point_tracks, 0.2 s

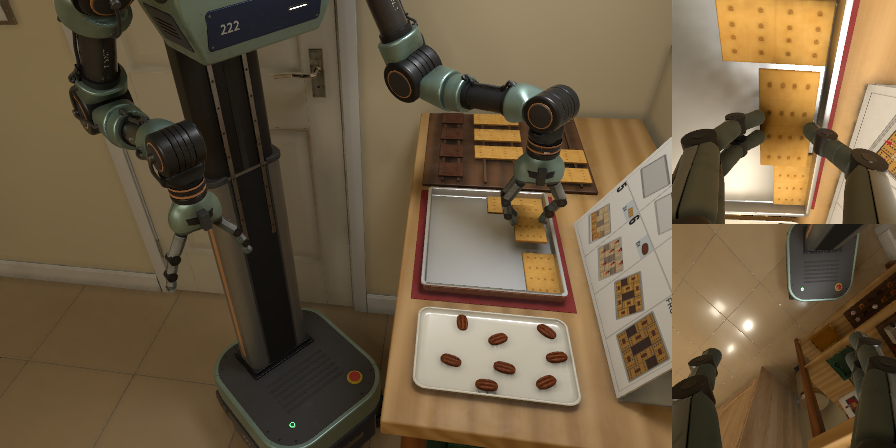R -228 68 950, 6 78 62, 77 -44 47, 126, tips 0 -75 146, 12 74 147, -12 74 147. L 387 -16 1065, 6 78 62, 98 7 -18, 39, tips 0 29 145, 12 -28 147, -12 -28 146. Base. Camera 728, -6 -78 -62
0: (192.4, 207.5, 0.875)
1: (170.5, 280.8, 0.915)
2: (242.3, 242.5, 0.984)
3: (0.000, -0.075, 0.146)
4: (0.012, 0.074, 0.147)
5: (-0.012, 0.074, 0.147)
10: (538.5, 164.1, 0.990)
11: (543.2, 215.8, 1.060)
12: (512.4, 213.9, 1.070)
13: (0.000, 0.029, 0.145)
14: (0.012, -0.028, 0.147)
15: (-0.012, -0.028, 0.146)
base: (0.000, 0.000, 0.000)

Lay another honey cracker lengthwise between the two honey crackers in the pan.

0: (192.4, 207.5, 0.875)
1: (170.5, 280.8, 0.915)
2: (242.4, 242.5, 0.984)
10: (537.6, 168.2, 0.998)
11: (538.4, 219.0, 1.069)
12: (515.6, 217.5, 1.077)
13: (0.000, 0.024, 0.144)
14: (0.012, -0.024, 0.146)
15: (-0.012, -0.024, 0.146)
